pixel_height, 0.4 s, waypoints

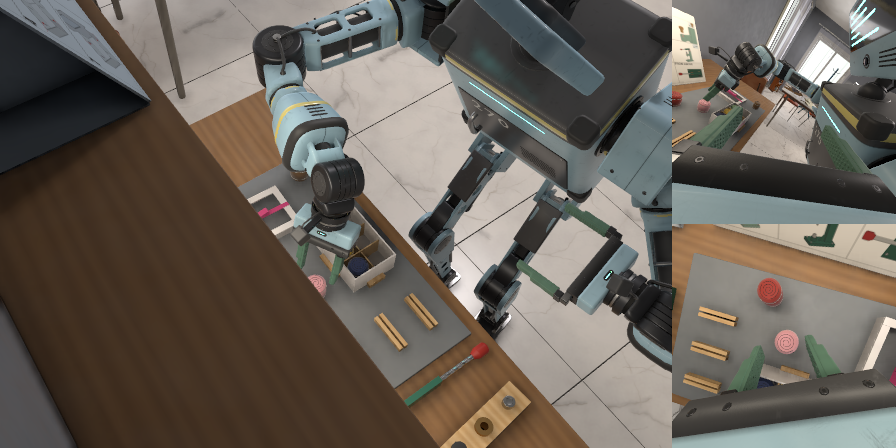R 0 1131 616, -15 94 -31, -90 0 43, 58. L 365 922 564, -70 7 71, 65 -34 68, 110. Camera 1232, 3 84 54, 100 -3 0

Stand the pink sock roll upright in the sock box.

R315281060 L548238310
